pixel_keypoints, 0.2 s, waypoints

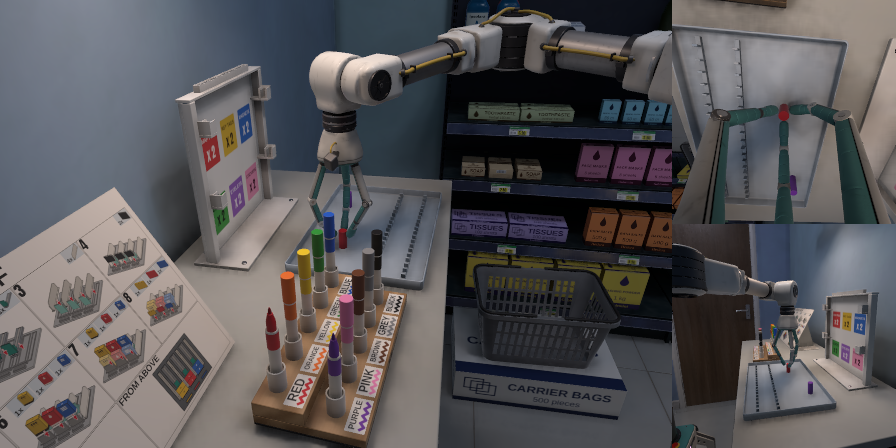R 13 11 936, 3 89 46, -75 -28 59, 21, tips 0 -17 199, 15 8 199, -14 8 200. Base. Camera 487, -3 -89 -46

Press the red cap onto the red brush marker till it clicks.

R504427505510515509501509500t500509497i488493496m512493495 B500500500
